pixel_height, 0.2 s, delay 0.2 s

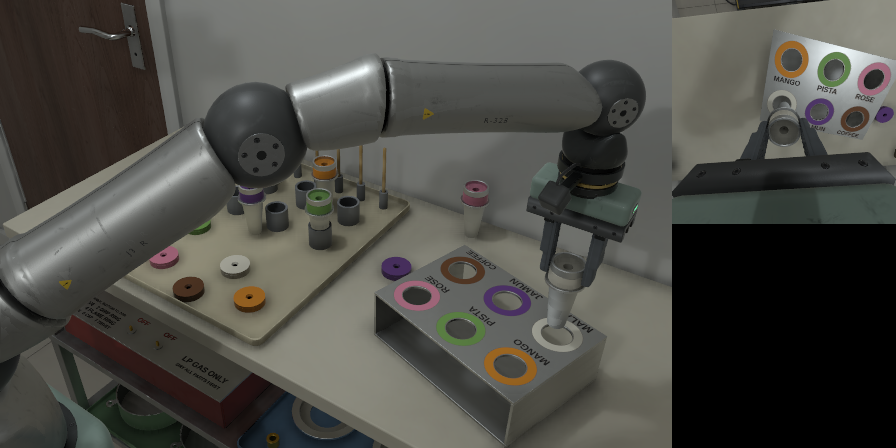R 272 544 678, 0 100 0, -81 0 58, 41. Base. Camera 735, -1 57 82, 100 2 0

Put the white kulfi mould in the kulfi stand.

R571270188500500500490 B500500500
